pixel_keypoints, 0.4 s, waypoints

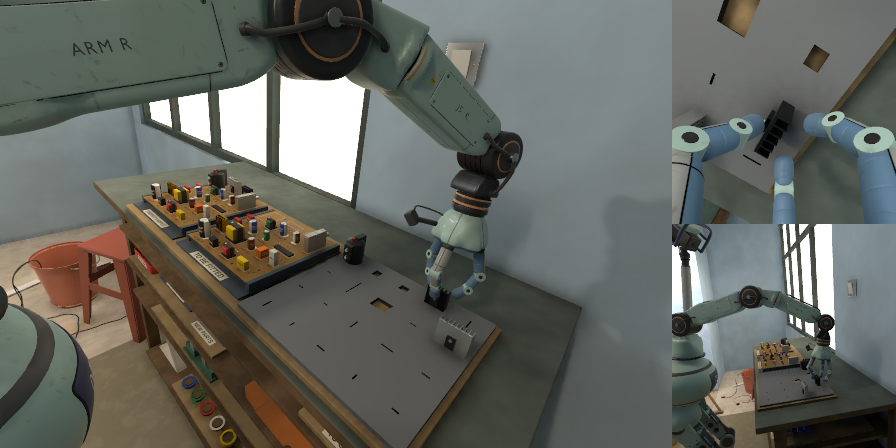R 198 117 598, -20 93 31, 66 -10 74, 39, tips 0 -27 146, 24 14 147, -23 14 146. Base. Camera 1197, 9 -90 -42

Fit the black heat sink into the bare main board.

R625503500600596509609587491t500507500i493496500m507496500 B500500500
